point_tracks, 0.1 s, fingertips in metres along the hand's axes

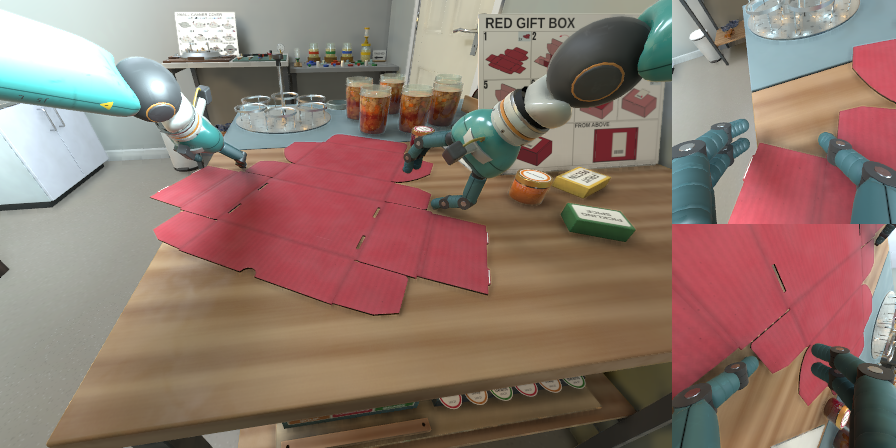R 153 -68 451, -38 34 86, -49 -86 12, 57, tips 0 -37 145, 12 38 146, -12 38 146. L -245 -139 566, -5 11 99, 97 25 2, 75, tips 0 47 145, 12 -46 147, -12 -46 147. Base. Head -4 37. Camera 255, 0 -80 -60
0: (488.0, 139.2, 0.348)
1: (438.4, 202.2, 0.447)
2: (413.8, 163.3, 0.456)
3 thumb: (0.000, -0.037, 0.145)
4 index: (0.012, 0.038, 0.146)
5 middle: (-0.012, 0.038, 0.146)
10: (191.3, 131.3, 0.447)
11: (240.8, 162.6, 0.567)
12: (196.4, 151.1, 0.565)
13 thumb: (0.000, 0.047, 0.145)
14 index: (0.012, -0.046, 0.147)
15 middle: (-0.012, -0.046, 0.147)
base: (0.000, 0.000, 0.000)
head: (-0.070, 0.646)

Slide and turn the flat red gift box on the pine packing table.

0: (487.2, 145.0, 0.343)
1: (437.3, 208.4, 0.441)
2: (410.7, 167.9, 0.450)
3 thumb: (0.000, -0.039, 0.145)
10: (187.3, 137.7, 0.433)
11: (237.1, 169.3, 0.555)
12: (190.3, 157.8, 0.549)
13 thumb: (0.000, 0.047, 0.146)
